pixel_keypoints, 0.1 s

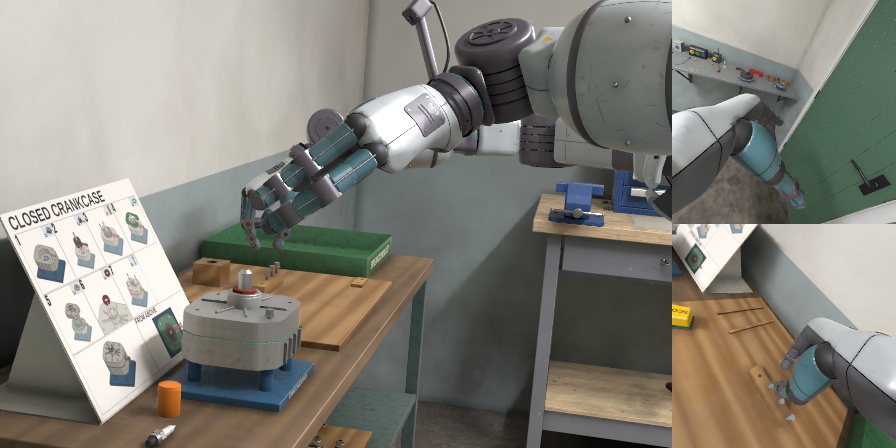R -138 34 2115, -6 98 16, -95 -1 -31, 11, tips 21 35 153, 23 80 155, 8 54 93. L -44 -32 1007, -82 52 23, 15 -20 97, 119, tips 21 14 152, 30 -130 154, 6 -130 154. Base. Camera 1380, 7 -98 -17

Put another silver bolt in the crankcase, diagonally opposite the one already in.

R432440507437529508421529508t500500500i500500500m500500500 L557344500t500500500i500500500m500500500 B500500500
